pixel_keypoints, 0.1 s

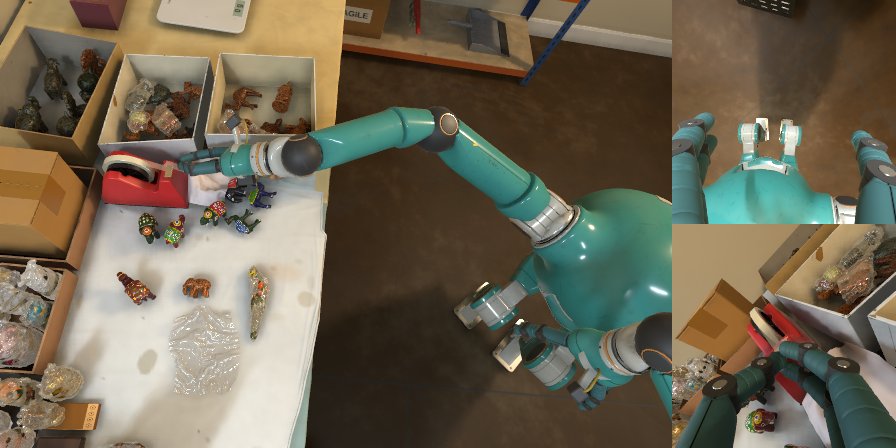R -286 -114 814, -96 3 27, 24 -41 88, 0, tips 0 -6 145, 12 4 146, -12 4 147. L 367 235 710, -12 40 91, -65 -72 23, 126, tips 0 75 145, 12 -74 147, -12 -74 147. Camera 825, 12 -41 -91

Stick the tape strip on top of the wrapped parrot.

R416400489355410486363404492t500503499i500499499m500497498 L765694500
